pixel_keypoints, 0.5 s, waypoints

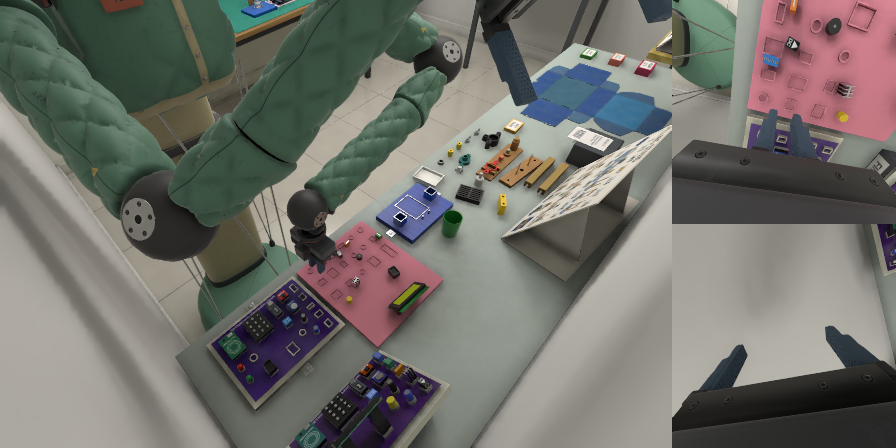R 200 -139 309, 31 95 -8, -28 17 94, 110. L -49 105 954, 6 65 76, 72 49 -48, 20. Camera 1649, -6 -65 -76

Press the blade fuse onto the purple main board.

R688100500 L507471585515521579504510577
